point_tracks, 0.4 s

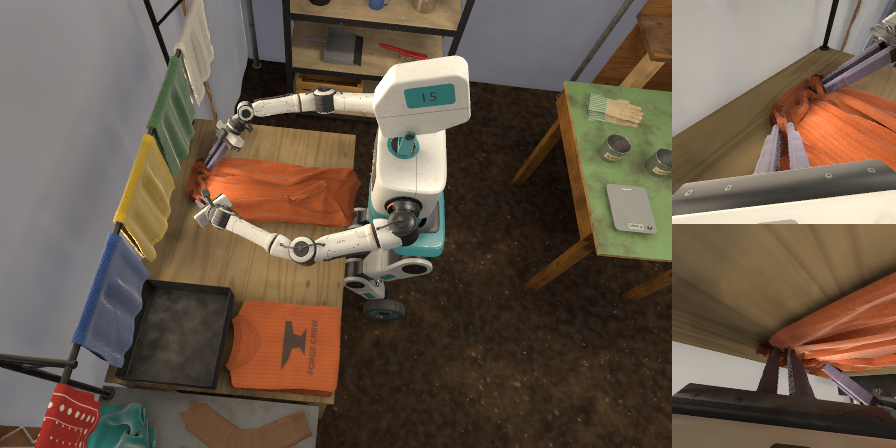R -494 -233 1751, -61 73 31, 61 68 -41, 14. L -504 -85 1678, -52 -26 81, 73 -63 26, 12. Base. Camera 2304, 6 -45 -89
0: (225.0, 139.2, 1.714)
1: (206.3, 160.6, 1.758)
2: (210.6, 166.0, 1.744)
10: (209.7, 207.8, 1.580)
11: (203.8, 197.6, 1.682)
12: (196.8, 203.0, 1.674)
base: (0.000, 0.000, 0.000)

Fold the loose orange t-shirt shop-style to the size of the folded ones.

0: (225.7, 141.3, 1.715)
1: (207.9, 163.6, 1.757)
2: (210.8, 167.3, 1.748)
10: (211.2, 207.4, 1.587)
11: (204.8, 197.9, 1.689)
12: (199.0, 202.4, 1.682)
